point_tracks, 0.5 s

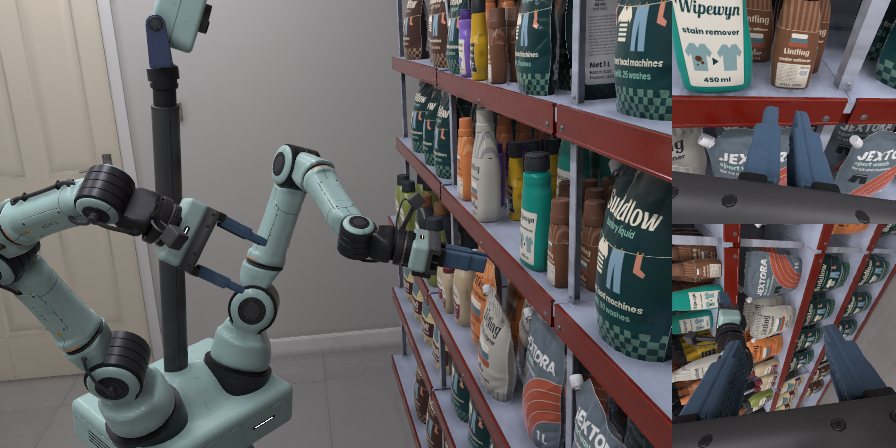R -133 58 1041, 81 44 39, -41 90 -16, 66. L 256 67 1258, 98 19 -7, -13 33 -94, 13. Camera 1558, -7 -96 -27
0: (172.4, 226.7, 0.994)
1: (257.5, 236.0, 1.048)
2: (232.5, 288.6, 1.034)
10: (411.6, 247.6, 1.267)
11: (478.2, 264.0, 1.243)
12: (477.2, 257.2, 1.273)

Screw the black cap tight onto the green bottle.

0: (172.5, 226.7, 0.994)
1: (257.7, 236.0, 1.048)
2: (232.6, 288.6, 1.034)
10: (430.3, 218.1, 1.291)
11: (500.1, 238.7, 1.243)
12: (488.4, 221.4, 1.347)
